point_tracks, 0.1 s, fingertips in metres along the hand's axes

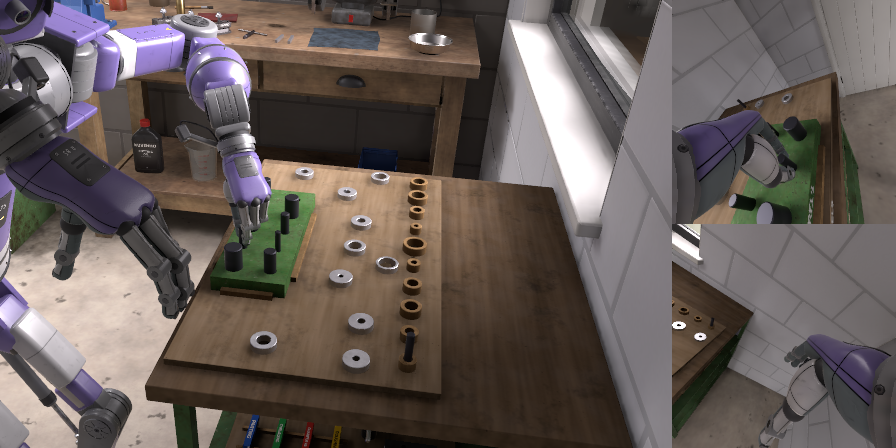R -194 49 611, -4 86 51, 97 15 -17, 96, tips 15 -12 123, 21 106 124, 4 106 125, -13 107 122. L -161 18 1172, -4 87 49, -46 -45 76, 4, tips 15 -34 124, 16 -61 126, 7 -45 63, -10 -43 56. Base. Camera 690, 4 -86 -51
0: (102.9, 157.3, 0.549)
1: (62.6, 267.3, 0.621)
2: (180.7, 288.5, 0.601)
3 thumb: (0.015, -0.012, 0.123)
4 index: (0.021, 0.106, 0.124)
5 middle: (0.004, 0.106, 0.125)
6 ring: (-0.013, 0.107, 0.122)
10: (240.5, 170.3, 1.113)
11: (239.9, 229.9, 1.182)
12: (244.9, 236.4, 1.163)
13 thumb: (0.015, -0.034, 0.124)
14 index: (0.016, -0.061, 0.126)
15 middle: (0.007, -0.045, 0.063)
16 ring: (-0.010, -0.043, 0.056)
base: (0.000, 0.000, 0.000)

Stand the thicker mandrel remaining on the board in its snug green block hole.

0: (103.1, 157.4, 0.549)
1: (62.7, 267.4, 0.621)
2: (180.8, 288.6, 0.601)
10: (240.5, 167.4, 1.111)
11: (239.4, 226.7, 1.181)
12: (245.4, 234.4, 1.159)
13 thumb: (0.015, -0.029, 0.124)
14 index: (0.015, -0.066, 0.126)
15 middle: (0.007, -0.045, 0.064)
16 ring: (-0.010, -0.042, 0.058)
